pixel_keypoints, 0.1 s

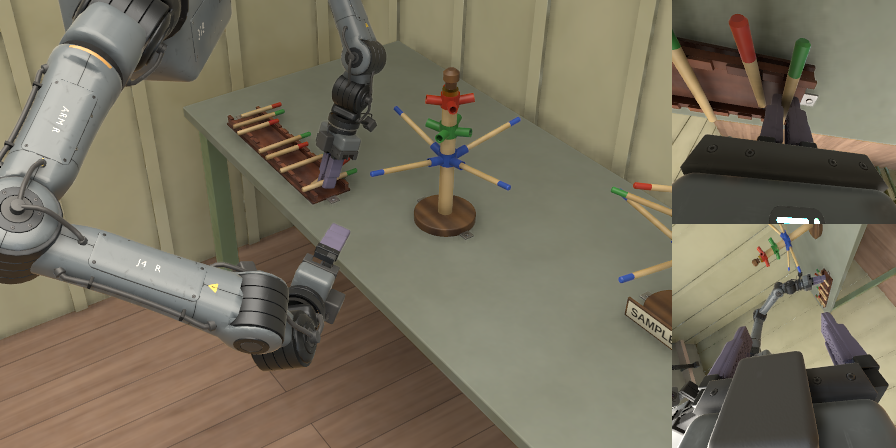R -13 55 1315, 25 -43 87, -32 81 49, 94. L -20 -95 2025, -26 87 42, 53 49 -69, 10. Base. Camera 1156, -3 -80 -59

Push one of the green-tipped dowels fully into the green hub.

R466619500 L505344489494423491489416487 B500500500
